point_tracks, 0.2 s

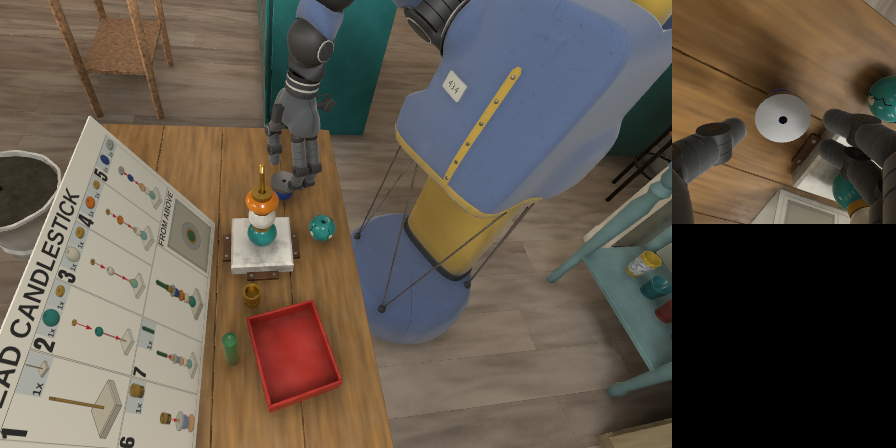R -106 -115 803, -24 69 68, 56 67 -48, 67, tips 0 -46 177, 15 44 178, -15 44 178. Camera 663, 16 -60 -79
0: (294.5, 118.1, 0.722)
1: (274.5, 156.1, 0.824)
2: (295.2, 181.2, 0.782)
3: (0.000, -0.046, 0.177)
4: (0.015, 0.044, 0.178)
5: (-0.015, 0.044, 0.178)

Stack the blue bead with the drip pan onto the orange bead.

0: (293.6, 123.7, 0.734)
1: (274.0, 160.4, 0.836)
2: (294.4, 185.5, 0.794)
4: (0.015, 0.043, 0.178)
